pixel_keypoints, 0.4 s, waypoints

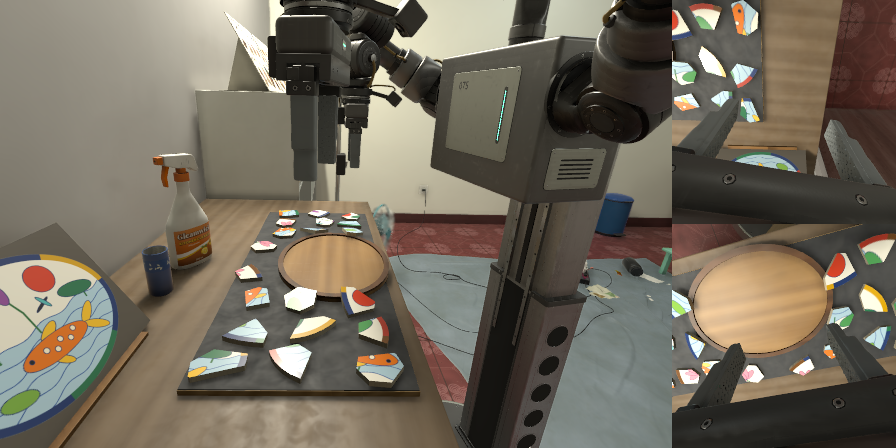R 40 -150 798, -2 94 34, 1 34 -94, 82. L -19 -67 360, -2 94 34, -18 33 -93, 87. Camera 449, 2 -94 -34

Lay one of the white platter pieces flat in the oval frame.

R521371481525445478511461484 L509358620467532675538502556
